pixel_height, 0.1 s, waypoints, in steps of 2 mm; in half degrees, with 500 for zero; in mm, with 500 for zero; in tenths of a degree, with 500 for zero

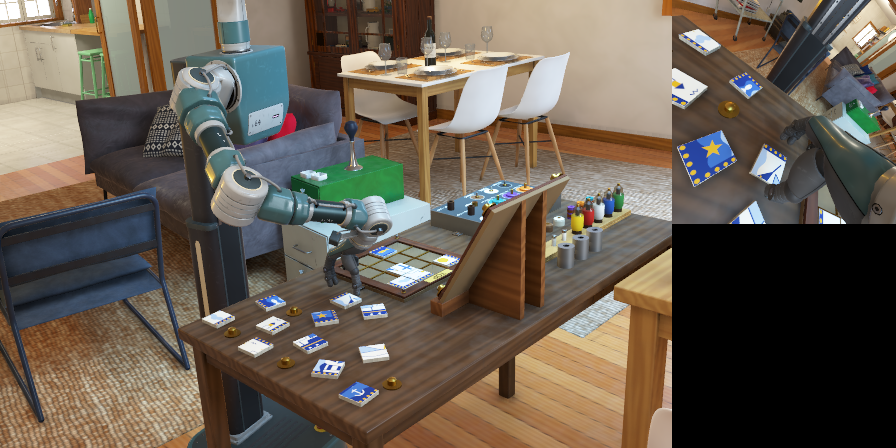R -35 779 1700, 0 100 0, -65 0 76, 70, tips 15 4 124, 24 89 126, 7 89 126, -10 40 66, -21 39 59. Base. Camera 1605, -2 34 94, 100 7 0

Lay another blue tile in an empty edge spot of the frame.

R344293401500500500484t500511500i500490500m500489500r500500500l501500499 B500500500
